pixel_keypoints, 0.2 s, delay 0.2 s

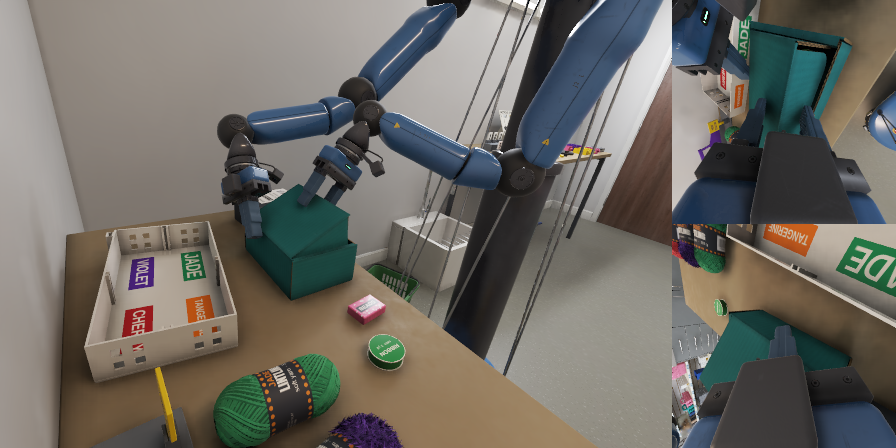R -165 16 654, 22 95 -20, -81 30 50, 0. L -48 -40 704, -55 84 2, 61 38 70, 50. Camera 386, 10 -91 -41

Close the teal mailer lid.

R407429501421510501414514501 L505400493487480499467465506
